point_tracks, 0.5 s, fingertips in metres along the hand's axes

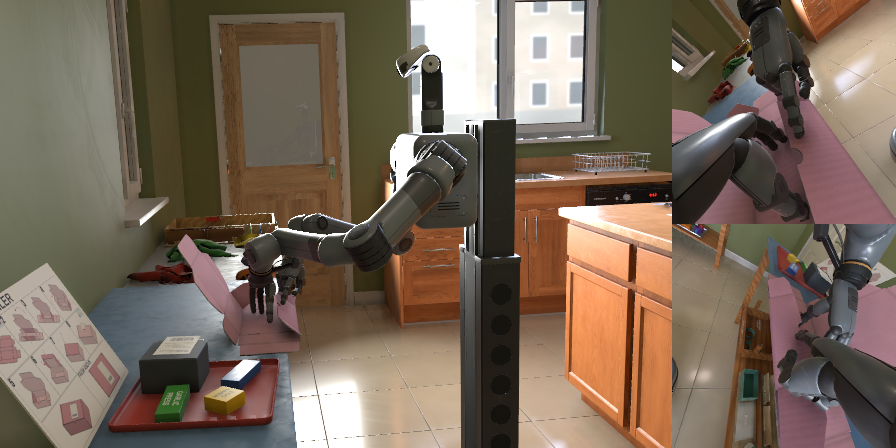R -122 222 1930, 6 97 22, -43 22 -88, 0, tips 36 81 87, 34 145 94, 6 41 65, -13 37 59. L -191 248 1812, 5 99 13, 22 11 -97, 83, tips 17 3 124, 28 -96 125, 6 -96 125, -17 -97 121. Base. Camera 1351, -4 -99 -16
0: (291.0, 258.9, 1.904)
1: (295.5, 296.6, 1.939)
2: (292.3, 298.8, 1.921)
3 thumb: (0.036, 0.081, 0.087)
4 index: (0.034, 0.145, 0.094)
5 middle: (0.006, 0.041, 0.065)
6 ring: (-0.013, 0.037, 0.059)
10: (263.9, 269.6, 1.796)
11: (268.8, 316.5, 1.762)
12: (264.4, 307.4, 1.861)
13 thumb: (0.017, 0.003, 0.124)
14 index: (0.028, -0.096, 0.125)
15 middle: (0.006, -0.096, 0.125)
16 ring: (-0.017, -0.097, 0.121)
base: (0.000, 0.000, 0.000)

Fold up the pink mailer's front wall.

0: (294.4, 255.7, 1.905)
1: (299.5, 293.1, 1.943)
2: (296.3, 295.4, 1.925)
3 thumb: (0.036, 0.082, 0.087)
4 index: (0.033, 0.139, 0.100)
10: (263.6, 274.6, 1.802)
11: (269.8, 321.1, 1.760)
12: (265.3, 313.0, 1.865)
15 middle: (0.006, -0.105, 0.126)
16 ring: (-0.017, -0.096, 0.121)
